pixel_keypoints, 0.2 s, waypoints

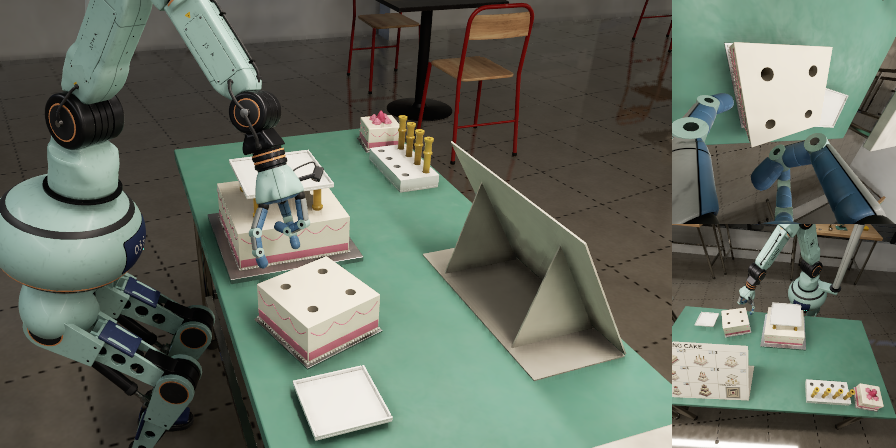R -73 42 1189, 27 95 13, 8 11 -99, 91, tips 0 -70 146, -18 -10 95, -61 35 147. Base. Camera 779, 1 -87 -50

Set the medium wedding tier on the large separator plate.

R440438501458528499460540504i500500500m501499500 B500500500
